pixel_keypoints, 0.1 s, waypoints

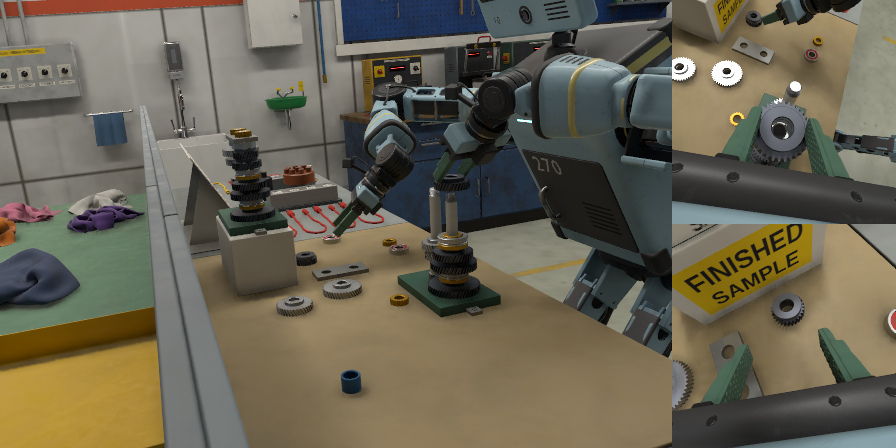R 7 6 1458, -64 74 20, 0 -27 96, 72. L 218 -97 1120, -27 54 80, 88 -20 43, 47. Base. Camera 475, -8 -96 -26

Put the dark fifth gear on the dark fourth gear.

R501464506468525511473509510 L643356499625416496602423501 B500500500
